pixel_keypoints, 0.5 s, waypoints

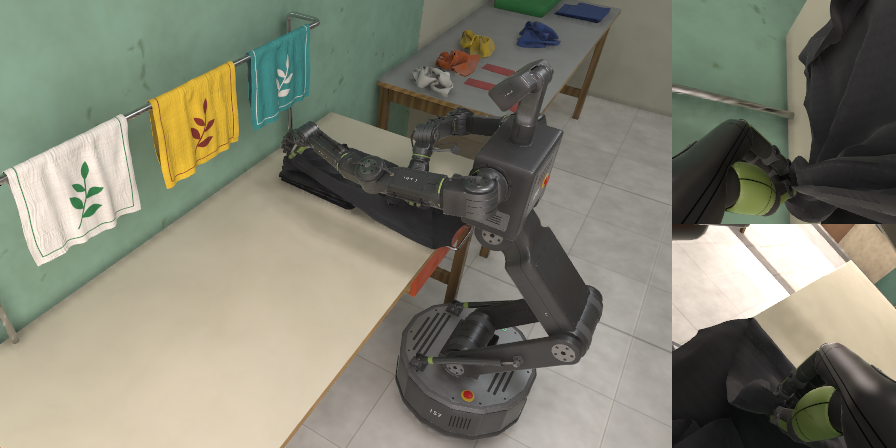R 266 -73 1839, -3 77 63, -31 59 -74, 0, tips 14 38 125, 21 51 126, 2 50 127, -13 47 122, -28 49 109. L -158 -248 2002, -49 56 67, -14 70 -70, 0, tips 14 -41 124, 22 -54 127, 3 -50 124, -13 -47 121, -28 -49 109. Base. Camera 1968, 3 -77 -63

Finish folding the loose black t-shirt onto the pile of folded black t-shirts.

R589411504585455504584459504t506540479i498478490m503486492r500500500l500500500 L471362500t507463478i497526488m502510495r500500500l500500500
